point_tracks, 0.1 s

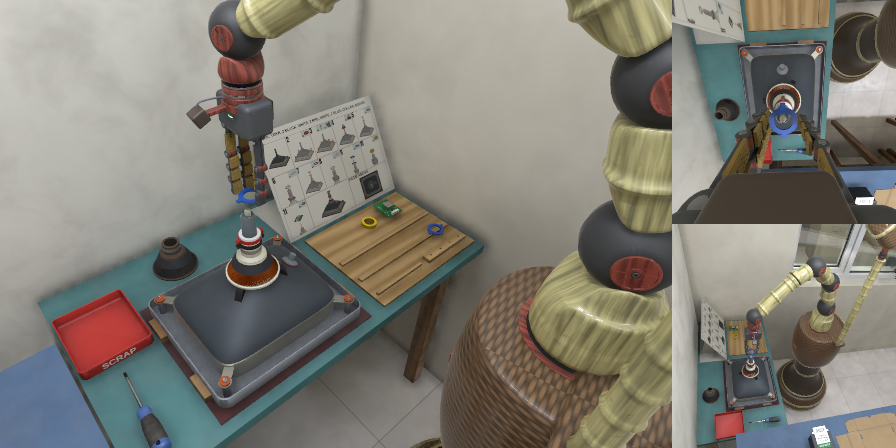R -155 -66 843, -5 77 64, 67 50 -55, 44. Base. Camera 834, 5 -77 -63
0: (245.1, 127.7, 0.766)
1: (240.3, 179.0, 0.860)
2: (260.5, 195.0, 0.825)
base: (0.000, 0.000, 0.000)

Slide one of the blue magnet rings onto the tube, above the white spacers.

0: (240.0, 136.8, 0.770)
1: (236.6, 188.1, 0.861)
2: (253.7, 202.1, 0.831)
